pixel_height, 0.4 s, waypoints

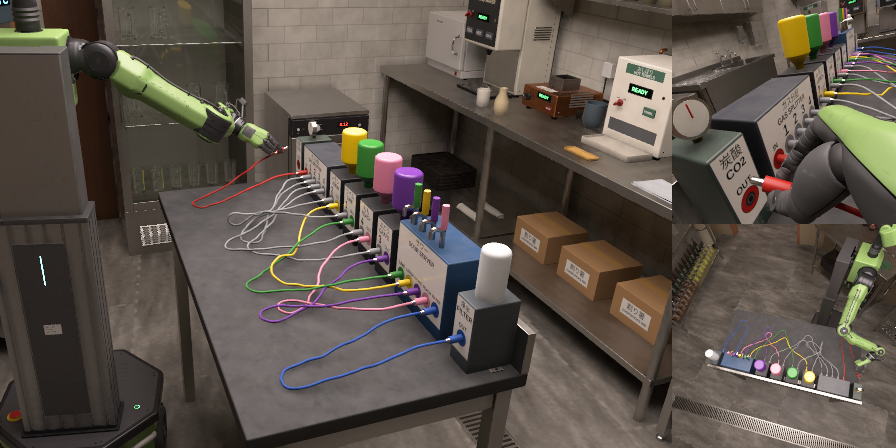R -167 718 2105, 67 66 32, 51 -11 -85, 4, tips 16 33 124, 16 59 125, 7 45 63, -11 43 55. Base. Camera 845, 2 42 91, 100 -4 0

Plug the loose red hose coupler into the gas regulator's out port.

R282155107492510510496t500508498i501492498m500500501r500499500 B500500500
